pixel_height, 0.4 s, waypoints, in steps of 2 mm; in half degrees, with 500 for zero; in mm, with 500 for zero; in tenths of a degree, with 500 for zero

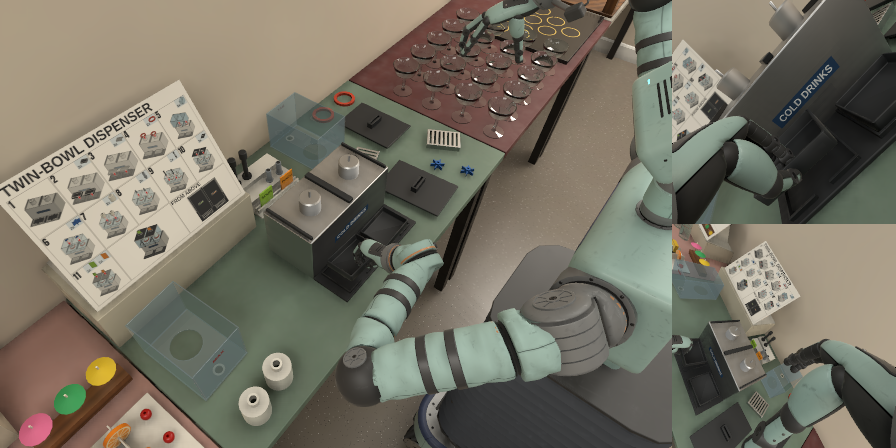R 287 484 781, 0 100 0, -97 0 25, 81, tips 13 -10 103, 18 89 104, 3 90 105. L 77 934 625, -17 97 14, 76 22 -61, 0, tips 13 -32 103, 18 -43 105, 3 -44 105. Base. Camera 1807, 1 78 62, 100 -1 0

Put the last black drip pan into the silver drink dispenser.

R490053662t500500500i500500500m500500500 L363266424500499500501t501492497i499506497m500503499 B500500500
